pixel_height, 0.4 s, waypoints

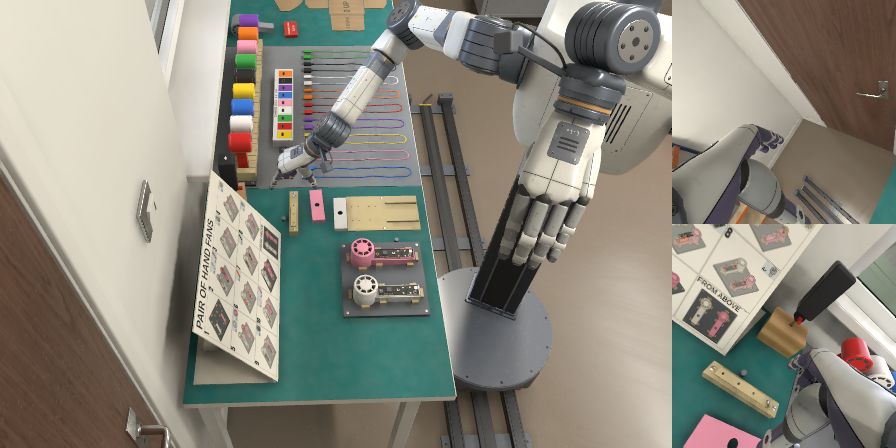R -85 1266 1074, 0 100 0, -100 0 -5, 72, tips 15 -12 123, 15 106 124, 7 44 74, -9 41 66, -21 39 59. L 243 584 453, 0 100 0, 41 0 91, 96, tips 15 12 123, 21 -106 124, 4 -106 125, -13 -107 122, -28 -104 102. Base. Camera 1342, 2 80 60, 100 -2 0

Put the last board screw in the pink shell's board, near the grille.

R292186073499471499475t500518497i500482498m500500499r500500499l500501500 B500500500
